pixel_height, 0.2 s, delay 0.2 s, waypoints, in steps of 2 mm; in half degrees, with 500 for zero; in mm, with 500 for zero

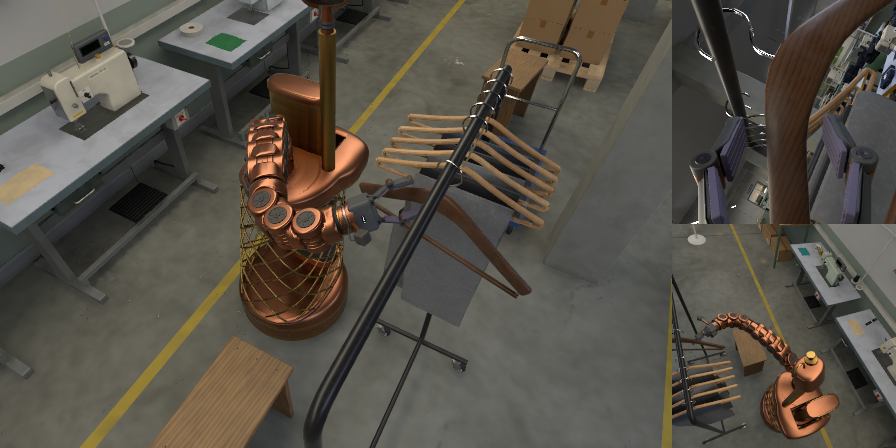R 163 667 657, 94 -31 15, 35 88 -34, 64. Camera 2095, 0 75 66, 100 -1 0

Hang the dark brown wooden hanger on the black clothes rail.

R409197713500500500500
